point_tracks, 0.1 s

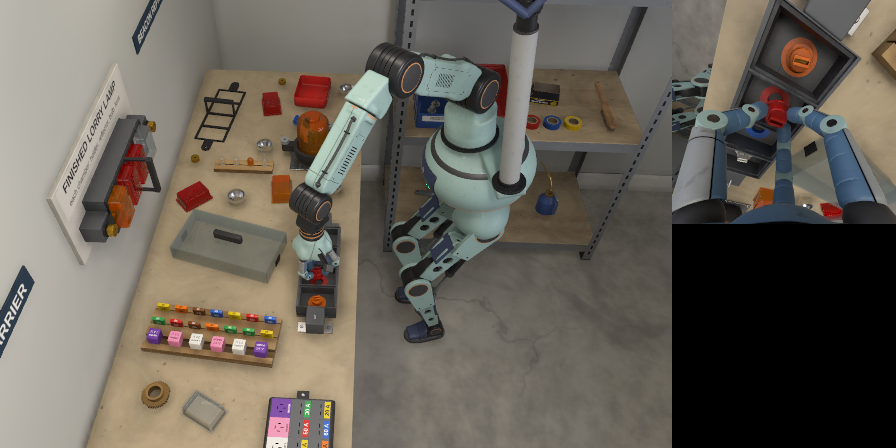R -58 117 1560, -1 65 76, -100 -5 3, 20, tips 0 -29 146, 11 6 146, -11 6 147. Base. Camera 1323, 0 -65 -76
0: (311.0, 239.3, 1.469)
1: (319.9, 269.6, 1.559)
2: (304.3, 268.8, 1.561)
3: (0.000, -0.029, 0.146)
4: (0.011, 0.006, 0.146)
5: (-0.011, 0.006, 0.147)
base: (0.000, 0.000, 0.000)

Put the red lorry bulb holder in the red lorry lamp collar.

0: (312.5, 240.5, 1.472)
1: (317.3, 270.4, 1.564)
2: (307.5, 269.8, 1.564)
3: (0.000, -0.022, 0.144)
4: (0.010, 0.002, 0.145)
5: (-0.008, 0.001, 0.145)
